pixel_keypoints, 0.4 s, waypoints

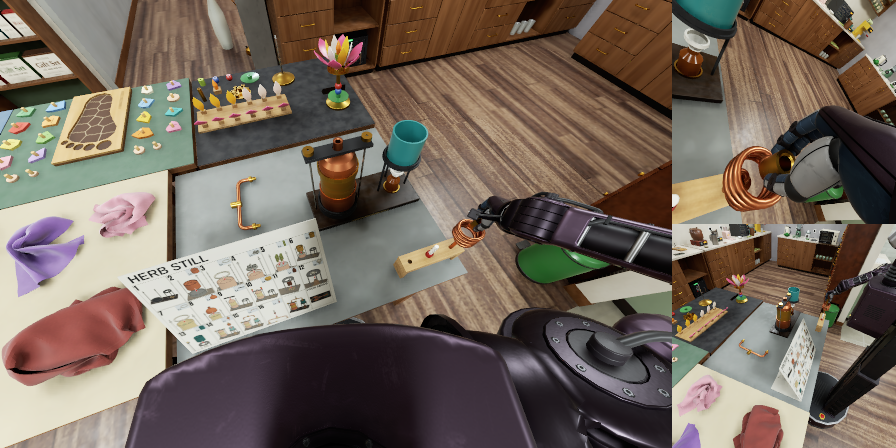R 351 -3 552, 0 48 88, 43 -79 43, 18, tips 13 23 105, 20 53 105, 5 54 105, -8 35 49, -18 34 44. Base. Camera 715, 0 -48 -88

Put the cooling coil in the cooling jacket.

R680445467643497479645486468t502520493i498489497m500489496r500501498l500500500 B500500500
